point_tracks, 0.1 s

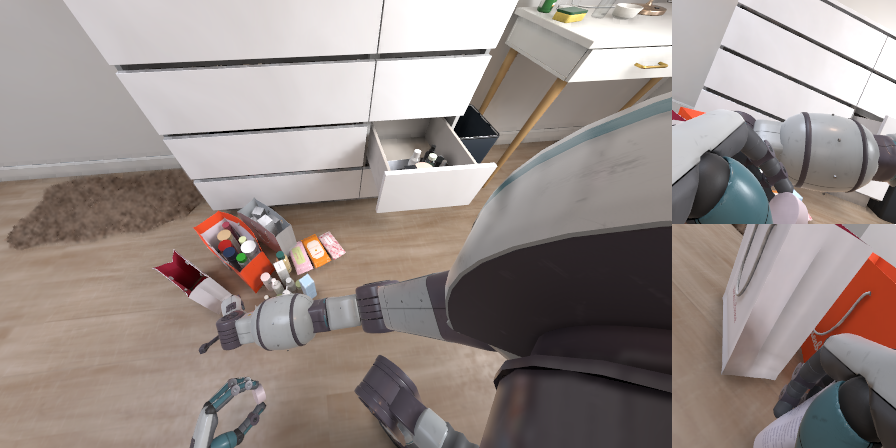R -385 368 893, -4 59 80, -47 -72 51, 38, tips 22 28 153, 31 85 155, 5 87 155. L -209 443 572, 72 -20 66, 43 88 -21, 32, tips 21 -31 153, 29 -84 154, 5 -82 155. Camera 1024, 0 -58 -82
0: (228.1, 306.5, 0.797)
1: (240.3, 322.2, 0.879)
2: (236.7, 308.7, 0.908)
3: (0.022, 0.028, 0.153)
4: (0.031, 0.085, 0.155)
5: (0.005, 0.087, 0.155)
10: (200.6, 435.0, 0.493)
11: (256.8, 406.9, 0.567)
12: (249.7, 386.0, 0.578)
13: (0.021, -0.031, 0.153)
14: (0.029, -0.084, 0.154)
15: (0.005, -0.082, 0.155)

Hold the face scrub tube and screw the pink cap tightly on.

0: (226.2, 300.8, 0.759)
1: (236.1, 317.2, 0.842)
2: (233.0, 306.9, 0.863)
3: (0.023, 0.050, 0.148)
4: (0.030, 0.071, 0.151)
5: (0.006, 0.077, 0.152)
10: (197.1, 435.7, 0.492)
11: (253.1, 402.9, 0.564)
12: (247.5, 388.3, 0.571)
13: (0.024, -0.052, 0.147)
14: (0.029, -0.068, 0.150)
15: (0.006, -0.073, 0.152)
